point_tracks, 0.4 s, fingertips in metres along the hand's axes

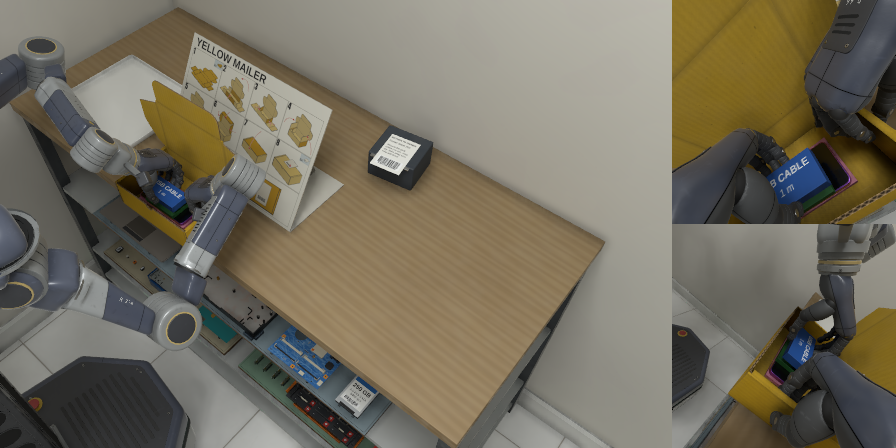R -287 -9 1412, -4 61 79, -82 -47 32, 4, tips 15 33 124, 22 53 126, 4 52 125, -12 51 121, -28 88 110. L -386 -75 1449, -1 63 78, -63 60 -49, 44, tips 15 -17 124, 21 -76 125, 4 -76 125, -12 -76 121, -27 -73 109. Base. Camera 2011, 0 -63 -78
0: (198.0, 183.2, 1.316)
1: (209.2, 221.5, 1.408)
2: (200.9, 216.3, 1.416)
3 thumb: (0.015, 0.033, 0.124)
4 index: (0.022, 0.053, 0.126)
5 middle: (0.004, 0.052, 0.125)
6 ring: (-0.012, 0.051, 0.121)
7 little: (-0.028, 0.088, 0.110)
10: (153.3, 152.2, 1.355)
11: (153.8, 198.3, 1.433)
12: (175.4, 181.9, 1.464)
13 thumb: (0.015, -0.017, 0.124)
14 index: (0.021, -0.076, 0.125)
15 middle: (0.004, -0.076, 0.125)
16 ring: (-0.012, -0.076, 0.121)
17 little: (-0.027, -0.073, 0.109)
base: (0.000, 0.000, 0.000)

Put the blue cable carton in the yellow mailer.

0: (197.6, 182.9, 1.316)
1: (208.2, 220.8, 1.408)
2: (201.4, 216.6, 1.415)
3 thumb: (0.014, 0.054, 0.116)
4 index: (0.019, 0.038, 0.119)
5 middle: (0.004, 0.048, 0.124)
6 ring: (-0.012, 0.049, 0.121)
7 little: (-0.027, 0.089, 0.110)
10: (154.4, 155.8, 1.366)
11: (157.6, 199.5, 1.447)
12: (174.1, 187.0, 1.471)
13 thumb: (0.015, -0.037, 0.120)
14 index: (0.021, -0.065, 0.123)
15 middle: (0.004, -0.070, 0.123)
16 ring: (-0.012, -0.073, 0.121)
17 little: (-0.028, -0.072, 0.109)
